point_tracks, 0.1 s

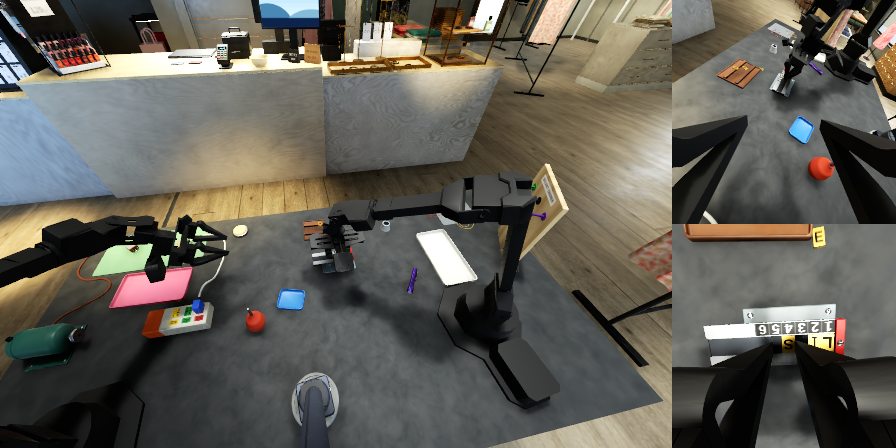R 0 95 753, -3 58 81, 98 -13 13, 20. L -280 53 594, 81 20 55, 41 48 -78, 66. Camera 668, 0 -68 -73
0: (336.1, 232.1, 0.655)
1: (328.6, 254.2, 0.750)
2: (341.1, 252.4, 0.755)
10: (162.7, 236.3, 0.527)
11: (222.2, 254.8, 0.560)
12: (220.6, 235.7, 0.627)

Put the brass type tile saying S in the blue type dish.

0: (336.6, 232.7, 0.657)
1: (329.1, 254.7, 0.752)
2: (341.5, 252.9, 0.757)
10: (162.7, 236.4, 0.527)
11: (222.3, 254.8, 0.560)
12: (220.6, 235.7, 0.627)
